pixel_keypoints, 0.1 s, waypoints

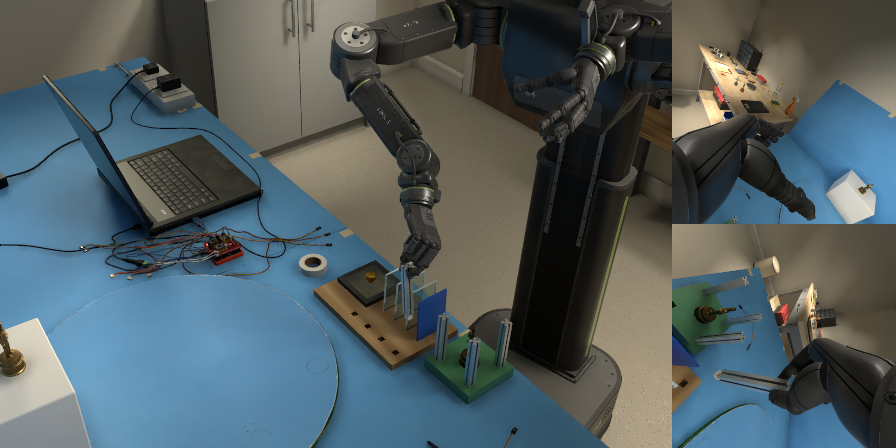R 131 84 1439, -47 86 19, 53 45 -72, 4, tips 13 26 104, 13 48 105, 6 38 53, -8 34 48, -18 34 44. L 296 -176 1198, -92 37 10, -19 -67 71, 81, tips 13 10 103, 18 -89 104, 3 -89 105, -11 -90 102, -24 -88 86. Base. Camera 1142, 0 -80 -59

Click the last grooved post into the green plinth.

R629438486599527486606533488t501515495i502485494m500500500r500500500l500501499 L770277500 B499500500
